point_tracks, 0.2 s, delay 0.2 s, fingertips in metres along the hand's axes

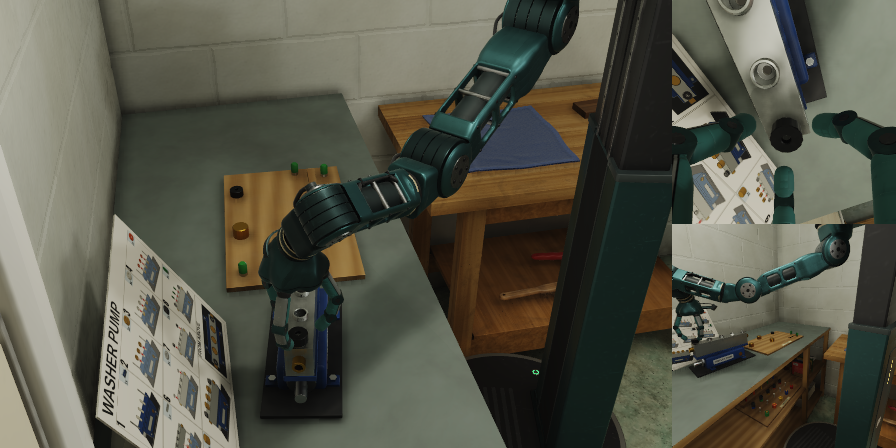R -59 151 1119, 0 83 56, 66 42 -62, 54, tips 0 -35 152, 31 18 152, -31 18 153. Base. Camera 934, -2 -82 -57
0: (293.1, 259.6, 1.051)
1: (280.4, 311.8, 1.142)
2: (311.5, 336.9, 1.096)
3 thumb: (0.000, -0.035, 0.152)
4 index: (0.031, 0.018, 0.152)
5 middle: (-0.031, 0.018, 0.153)
base: (0.000, 0.000, 0.000)

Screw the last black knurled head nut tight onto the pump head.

0: (290.5, 222.3, 1.099)
1: (267.6, 278.7, 1.179)
2: (296.7, 302.5, 1.132)
4 index: (0.031, 0.017, 0.152)
5 middle: (-0.031, 0.018, 0.152)
